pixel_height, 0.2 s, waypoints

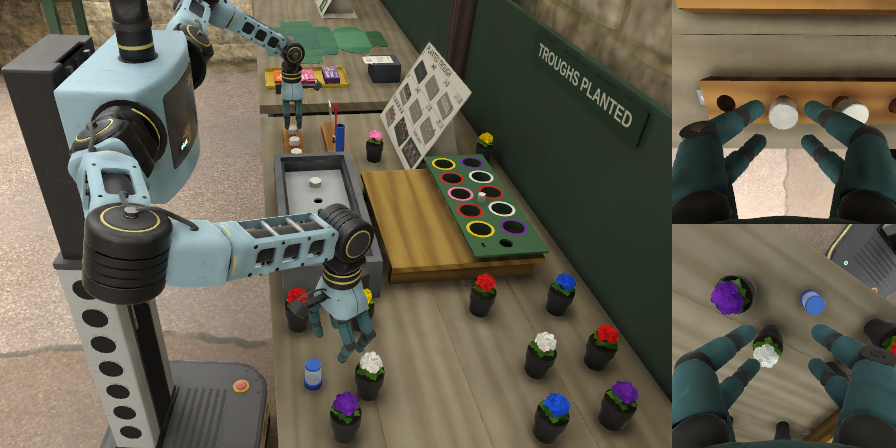R 22 710 657, 0 100 0, -61 0 80, 48, tips 19 -33 131, 19 32 131, -19 32 131, -19 -32 131. L -117 777 1618, 0 100 0, 13 0 -99, 34, tips 19 25 131, 19 -25 131, -19 -25 131, -19 25 131. Base. Camera 862, 1 59 81, 100 -2 0

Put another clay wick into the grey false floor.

R338337153500500500501t500500500i500501501m500501501r500499501 L292121080500500500494t500496500i500505500m500505500r500495500 B500500500
